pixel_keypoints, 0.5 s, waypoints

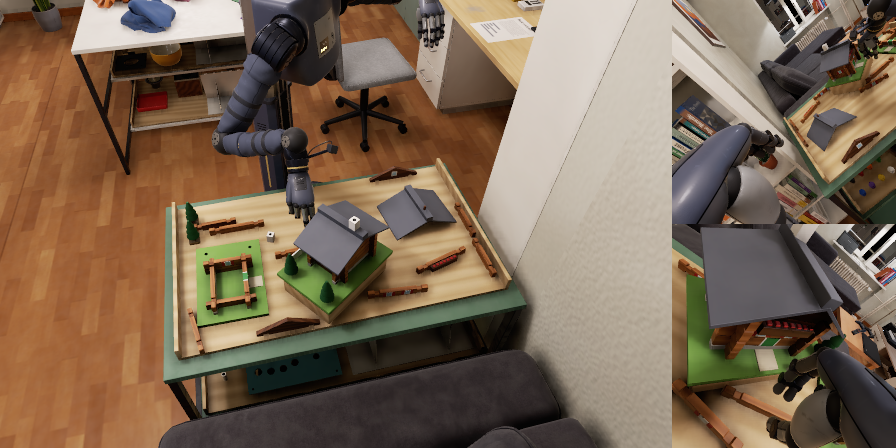R -79 -21 1383, 2 68 73, 13 72 -68, 24, tips 15 27 125, 24 66 125, 6 66 125, -10 40 66, -22 39 59. L 291 -609 1582, 3 84 54, -8 -54 84, 96, tips 15 12 123, 21 -106 124, 4 -106 125, -13 -107 122, -28 -104 102. Base. Camera 1144, -1 -67 -74

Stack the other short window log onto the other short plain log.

R483454549485488548482507545t500500500i500500500m500500500r500500500l500500499 L589165500 B500500500
